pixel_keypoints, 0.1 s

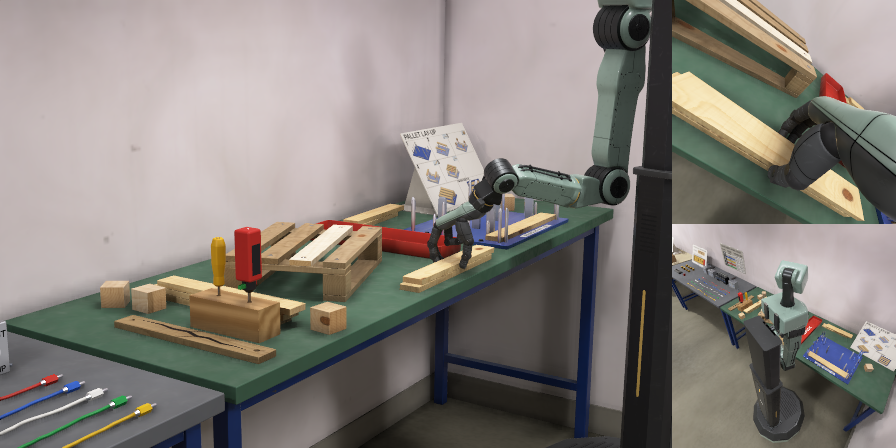R 299 94 2495, 0 98 21, -82 -12 56, 49, tips 20 22 148, 31 91 150, 8 91 149, -13 48 77. Base. Camera 1496, 0 -98 -21

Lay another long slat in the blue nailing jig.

R614472500623541502605538499t504540488i498478495m499480494r500500497
